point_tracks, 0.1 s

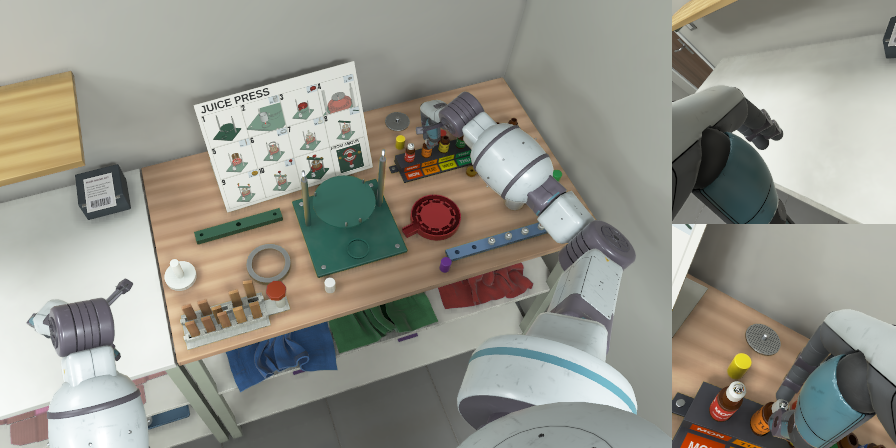R 258 -236 1692, 1 53 85, -18 -83 52, 2, tips 21 43 152, 24 74 154, 9 56 79. L -494 224 1187, 2 53 85, 91 34 -23, 119, tips 21 14 152, 30 -130 154, 6 -130 154. Base. Camera 1406, -1 -54 -84
0: (433.6, 108.3, 1.590)
1: (429.1, 141.0, 1.687)
2: (427.1, 135.1, 1.698)
3: (0.021, 0.043, 0.152)
4: (0.024, 0.074, 0.154)
5: (0.009, 0.056, 0.079)
10: (56.5, 312.9, 1.086)
11: (110.7, 352.2, 1.171)
12: (52.6, 324.5, 1.203)
13: (0.021, 0.014, 0.152)
14: (0.030, -0.130, 0.154)
15: (0.006, -0.130, 0.154)
base: (0.000, 0.000, 0.000)

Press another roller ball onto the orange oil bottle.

0: (433.2, 111.7, 1.603)
1: (428.7, 144.1, 1.699)
2: (426.9, 138.6, 1.709)
3: (0.027, 0.077, 0.138)
4: (0.031, 0.040, 0.138)
10: (56.8, 311.4, 1.087)
11: (110.8, 350.8, 1.172)
12: (52.9, 323.2, 1.204)
13: (0.021, 0.013, 0.152)
